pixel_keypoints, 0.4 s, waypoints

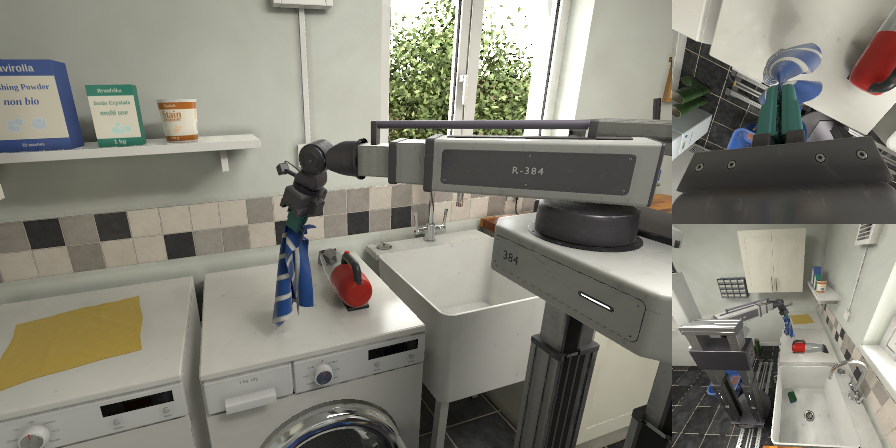R -98 -1 891, -33 78 53, 59 -27 76, 2. Base. Camera 1445, -3 -95 -31

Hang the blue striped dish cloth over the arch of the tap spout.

R470367462454438467458436461
